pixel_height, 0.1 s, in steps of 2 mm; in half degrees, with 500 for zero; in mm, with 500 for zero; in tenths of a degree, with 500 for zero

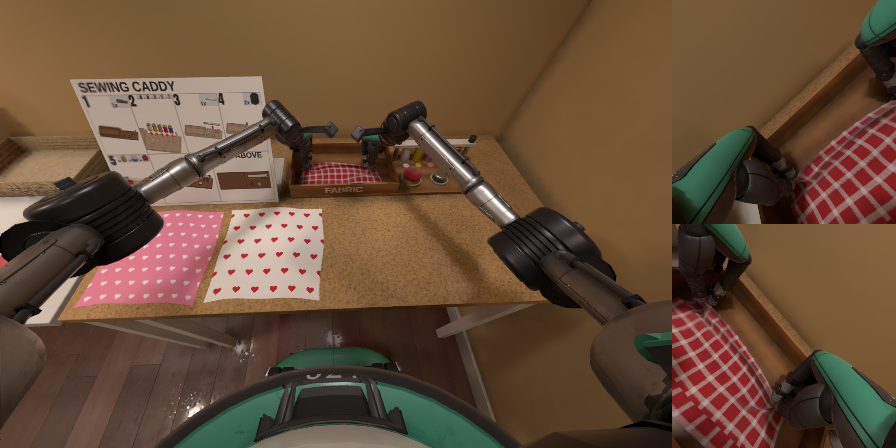R 102 458 539, 1 100 -2, -33 2 94, 0, tips 12 40 124, 23 48 125, 2 49 126, -10 42 56, -22 42 51. L -86 456 547, 0 100 2, -10 2 -100, 0, tips 13 -37 125, 21 -48 125, 6 -49 126, -10 -43 56, -22 -42 51. Base. Camera 1294, 0 82 57, 100 0 0

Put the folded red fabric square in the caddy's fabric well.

R368162417501500500501t506522490i498489495m504488493r500500500l500500500 L306160418501499500500t504473489i498513494m499513493r500500500l501500500 B500500500
